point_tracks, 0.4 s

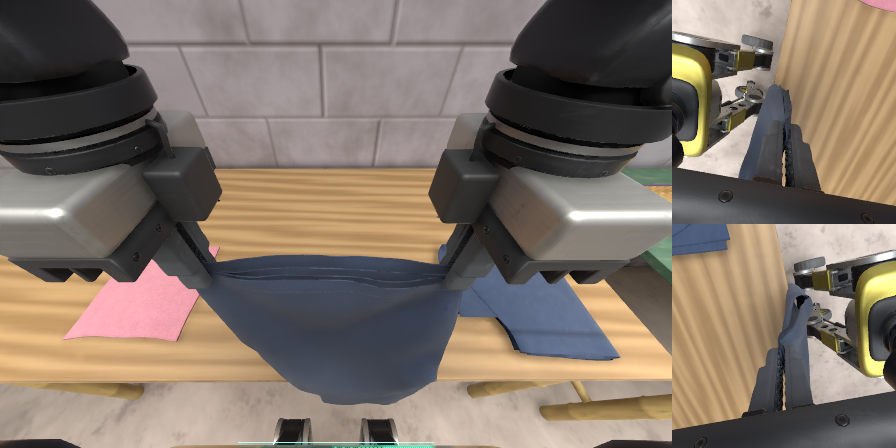R 111 44 206, 0 71 71, 0 71 -71, 5. L -126 42 206, 0 70 71, 0 -71 70, 5. Base. Head 0 48. Camera 1334, 0 -67 -75
0: (538.8, 147.5, 0.121)
1: (450.4, 259.8, 0.215)
2: (460.8, 282.9, 0.197)
10: (102.2, 144.8, 0.121)
11: (203.8, 258.0, 0.215)
12: (192.1, 281.5, 0.197)
base: (0.000, 0.000, 0.000)
head: (0.001, 0.839)

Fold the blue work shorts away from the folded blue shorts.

0: (541.5, 147.6, 0.120)
1: (450.9, 259.9, 0.214)
2: (462.2, 284.9, 0.195)
10: (98.9, 145.3, 0.119)
11: (203.1, 258.2, 0.214)
12: (190.4, 283.6, 0.195)
base: (0.024, 0.000, 0.000)
